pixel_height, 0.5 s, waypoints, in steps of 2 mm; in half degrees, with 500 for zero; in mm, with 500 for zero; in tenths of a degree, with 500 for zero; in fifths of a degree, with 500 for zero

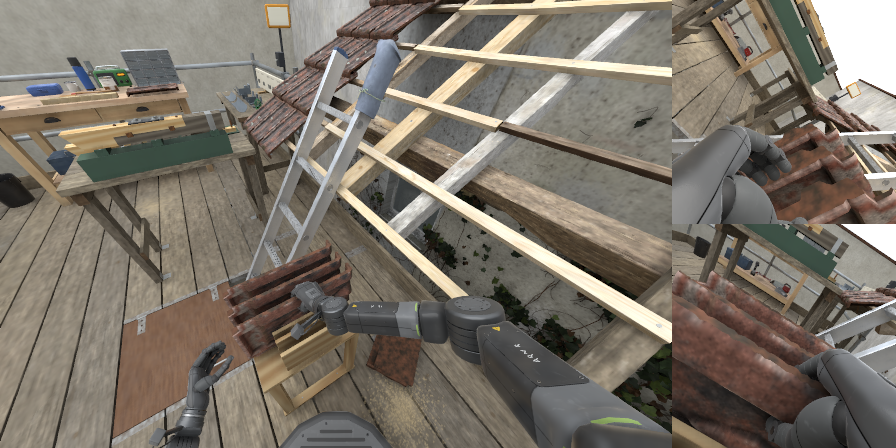R -119 703 379, -31 93 19, -51 -33 79, 16, tips 18 39 123, 23 71 128, 4 68 127, -13 68 122, -29 71 110. L -336 744 242, 64 -16 75, 76 -6 -65, 46, tips 15 -16 125, 21 -78 125, 4 -78 125, -12 -79 122, -27 -80 109. Base. Head 0 40. Camera 1399, 0 67 74, 100 0 0

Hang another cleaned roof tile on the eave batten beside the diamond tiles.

R296291384501500501485t503526489i500493499m501496498r501496498l500494499 L222352327500500500501t500500500i500501500m500500500r500500500l500499500 B500500500
